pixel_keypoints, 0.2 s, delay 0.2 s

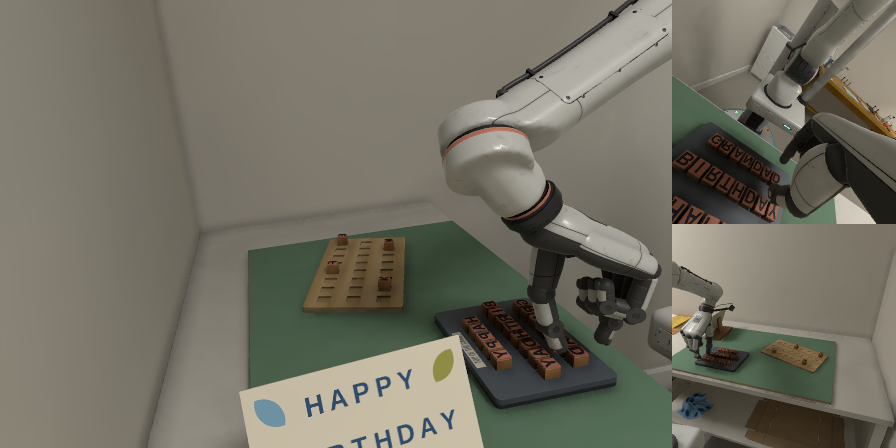R 311 139 615, 12 95 30, 98 -16 11, 24, tips 21 34 177, 22 96 178, 10 63 94, -14 59 84, -31 56 76. Base. Camera 431, -9 -94 -34

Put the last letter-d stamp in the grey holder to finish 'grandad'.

R781491453752633460788625462t500499500i500503500m499499508r500498508l500500505
